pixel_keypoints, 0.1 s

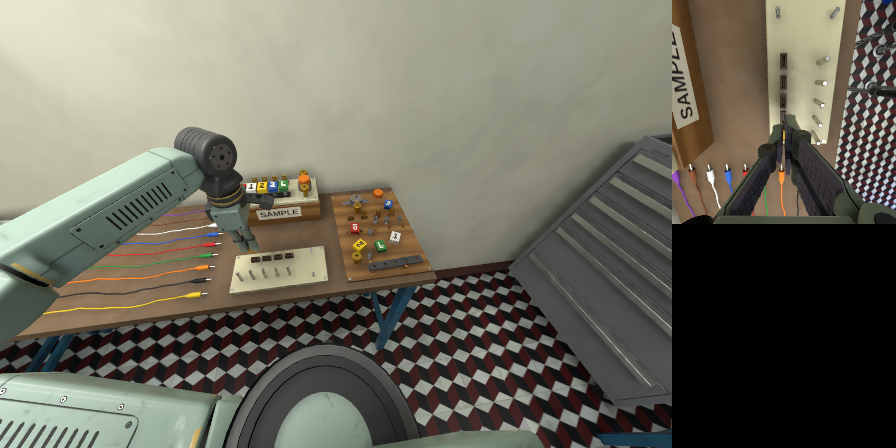R -214 48 550, 0 68 73, 15 72 -67, 1. Base. Head -7 47. Camera 516, 0 -68 -73

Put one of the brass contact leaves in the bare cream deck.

R398485530414532521414539530 B500500500 E500499
